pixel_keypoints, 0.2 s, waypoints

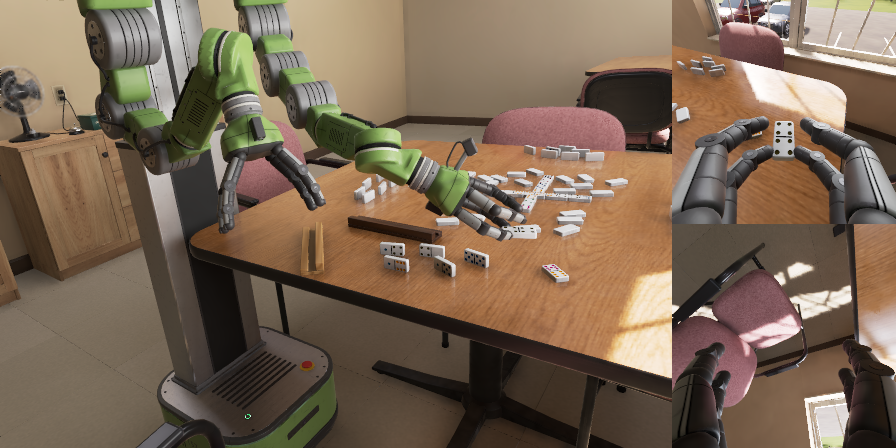R -99 -19 755, 29 96 -4, 87 -25 42, 126, tips 18 -74 147, 18 74 147, -18 74 147, -18 -74 147. L 293 -6 826, 88 47 -3, -23 38 -90, 34, tips 18 25 147, 18 -25 146, -18 -19 145, -18 19 145. Camera 1219, -9 -93 -36

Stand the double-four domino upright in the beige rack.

R414369501 L609443500673502497670484503t500500500i500500500m500518493r500482493
